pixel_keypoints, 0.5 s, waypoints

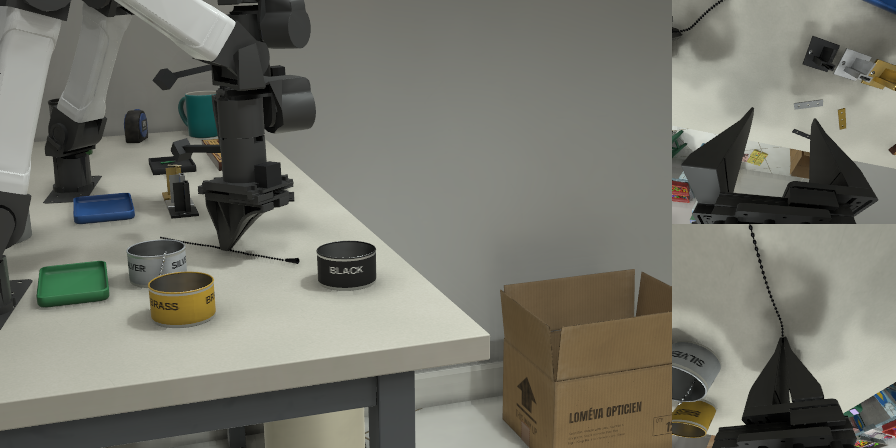R -147 23 1246, 5 96 26, 59 -24 77, 3. L -159 -113 1397, 7 96 28, -33 -24 91, 75. Camera 363, -3 -96 -27

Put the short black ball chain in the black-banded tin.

R376273477392410487402404483
